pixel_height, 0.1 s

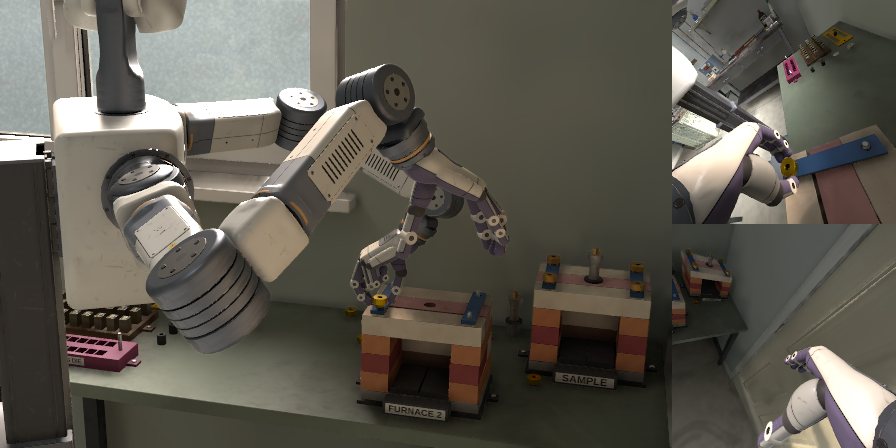R 143 405 1203, 0 100 0, 96 0 27, 96, tips 15 -12 123, 21 106 124, 4 106 125, -13 107 122, -28 104 102. L 85 686 1740, 0 100 1, 100 0 -4, 28, tips 16 -25 124, 24 -68 125, 6 -68 125, -10 -43 56, -22 -42 50. Base. Camera 896, 0 30 95, 100 0 0

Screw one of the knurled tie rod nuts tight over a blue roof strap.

R447245491500500500500t500500500 L379295210499443499501t500500500i500501500m500499500r500500503l500501501 B500500500
